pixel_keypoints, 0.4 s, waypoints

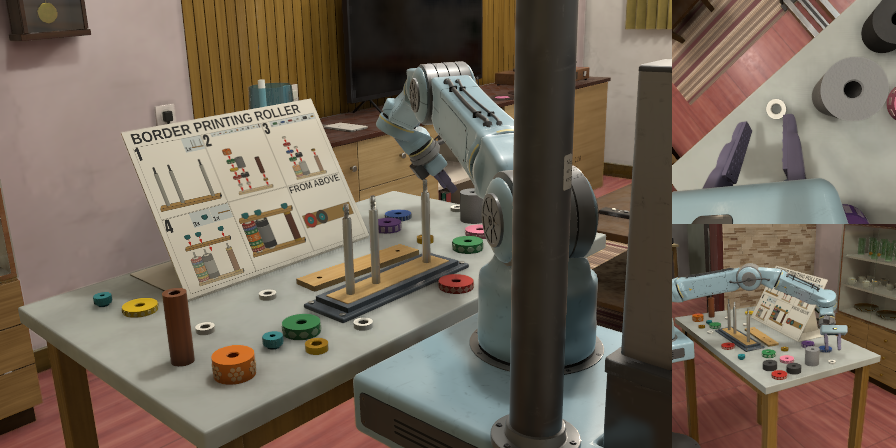R 251 -82 1667, 61 71 36, 23 27 -93, 38. Base. Camera 489, -5 -95 -30

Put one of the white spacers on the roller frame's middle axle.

R592410509 B500500500
